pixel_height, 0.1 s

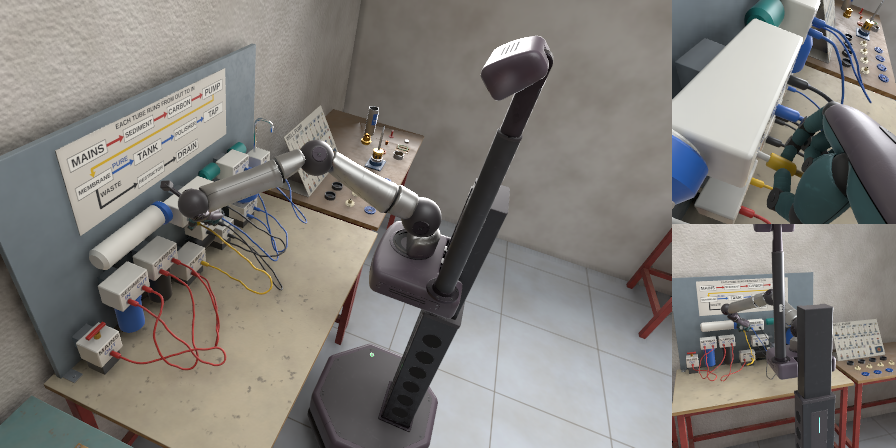R -306 887 1045, -32 94 14, 39 0 92, 1, tips 18 35 105, 18 56 109, 6 45 62, -10 43 56, -22 42 50. Base. Camera 1161, 9 62 78, 99 -14 0

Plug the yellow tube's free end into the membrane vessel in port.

R196224275500500500499t504528479i508469470m500500500r500500500l500500500 B500500500
